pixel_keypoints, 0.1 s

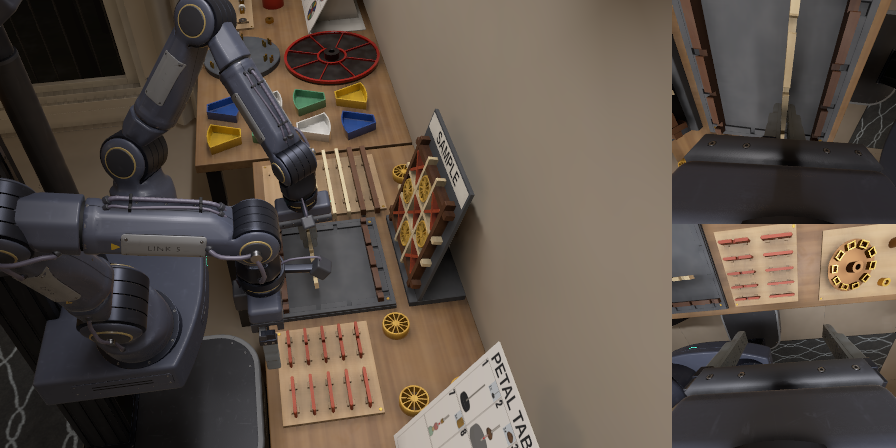R -102 166 1008, 3 70 72, 13 71 -69, 110. L -56 36 1379, 11 68 72, -98 17 -2, 7. Base. Camera 1073, -3 -70 -72

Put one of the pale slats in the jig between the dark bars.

R426584500 L466485493470544493479542493 B500500500
